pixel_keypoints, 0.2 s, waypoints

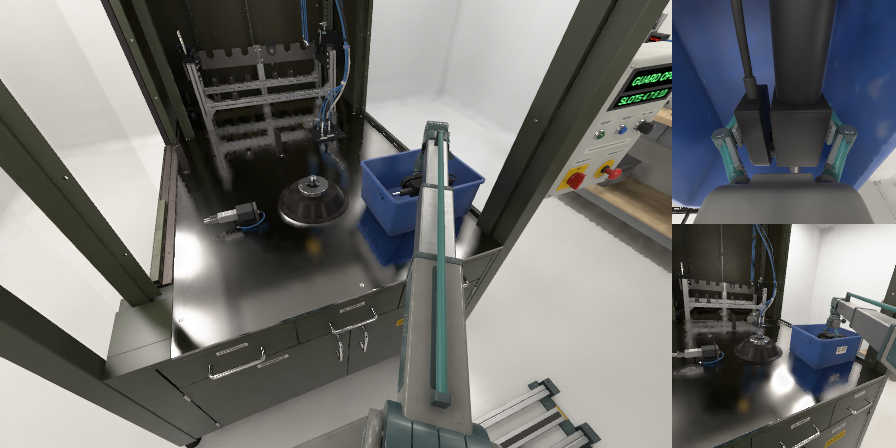R 336 -146 1123, 0 73 69, 36 64 -68, 82. Camera 801, 0 -73 -69

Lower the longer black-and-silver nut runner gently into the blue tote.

R588424538575452531587470540
